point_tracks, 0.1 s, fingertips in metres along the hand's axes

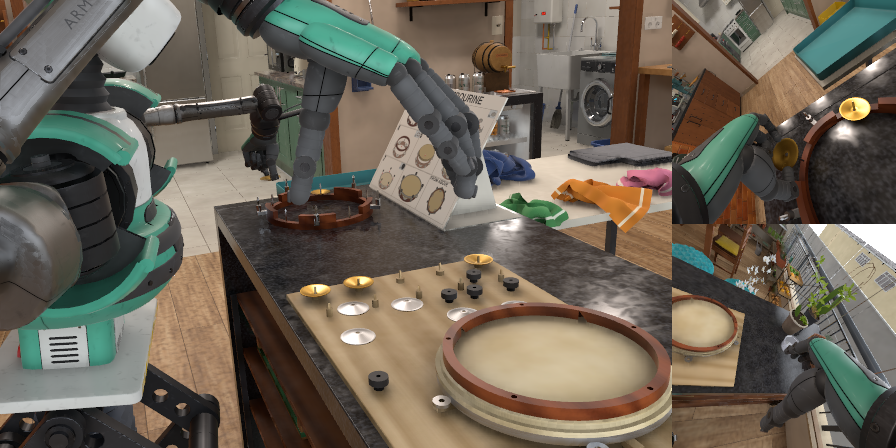R 31 -30 472, 11 95 29, 99 -7 -13, 96, tips 15 -12 123, 21 106 124, 4 106 125, -13 107 122, -28 104 102. L -159 -106 1574, 7 95 30, 37 25 -89, 26, tips 16 -19 107, 16 -76 108, 6 -45 63, -10 -43 56, -21 -41 52. Base. Camera 444, -6 -95 -30
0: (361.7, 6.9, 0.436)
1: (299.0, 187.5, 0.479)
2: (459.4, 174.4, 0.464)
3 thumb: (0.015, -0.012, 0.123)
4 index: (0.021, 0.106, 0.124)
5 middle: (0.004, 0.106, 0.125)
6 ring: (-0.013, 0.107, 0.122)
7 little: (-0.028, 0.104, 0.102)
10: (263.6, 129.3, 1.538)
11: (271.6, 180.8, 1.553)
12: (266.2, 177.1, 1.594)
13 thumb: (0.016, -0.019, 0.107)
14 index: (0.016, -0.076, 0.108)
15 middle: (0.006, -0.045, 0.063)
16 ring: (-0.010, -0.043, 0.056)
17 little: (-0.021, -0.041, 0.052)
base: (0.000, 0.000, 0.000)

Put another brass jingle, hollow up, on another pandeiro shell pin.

0: (362.1, 7.5, 0.436)
1: (299.3, 188.1, 0.479)
2: (459.8, 175.1, 0.463)
10: (262.6, 129.8, 1.543)
11: (269.5, 180.4, 1.566)
12: (265.7, 177.8, 1.594)
13 thumb: (0.017, -0.025, 0.105)
14 index: (0.017, -0.069, 0.106)
